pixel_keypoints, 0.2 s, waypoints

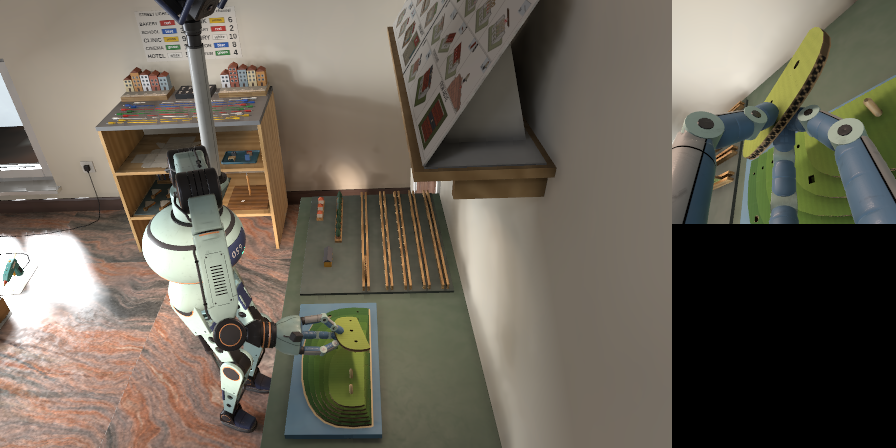R 3 265 1229, 97 7 24, -14 93 33, 1, tips 0 -13 145, 4 4 146, -6 3 145. Base. Camera 1909, -6 -82 -57

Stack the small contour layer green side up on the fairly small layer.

R448682496500673480497698492t500525484i471482472m530482472
